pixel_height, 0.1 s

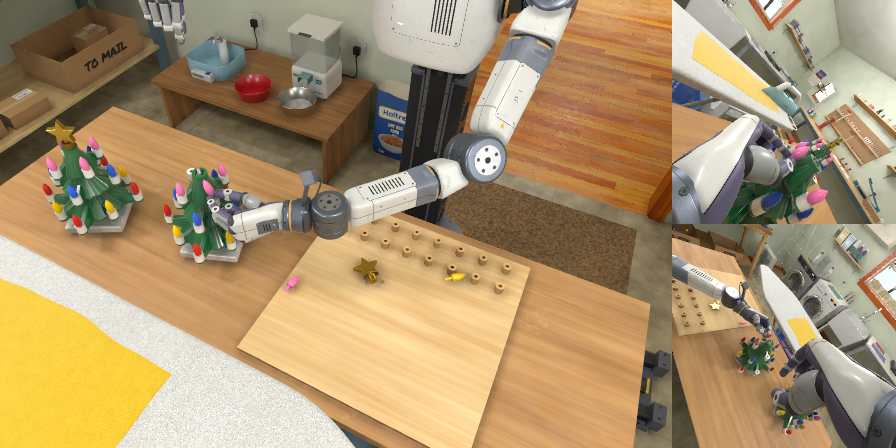R -297 460 907, 0 100 0, 12 0 -99, 11, tips 15 29 124, 15 66 125, 7 44 75, -10 40 66, -21 39 60. L -229 671 669, -79 1 61, 61 -4 79, 0, tips 18 -40 123, 17 -55 124, 7 -43 68, -10 -41 61, -21 -40 55. Base. Camera 843, 0 74 67, 100 0 0

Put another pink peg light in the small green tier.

R179031383500500500501t500500500i500499500m500500500r500500499l501500499 L215196174500500499501t498497499i500502499m500500498r500500498l500499498 B500500500
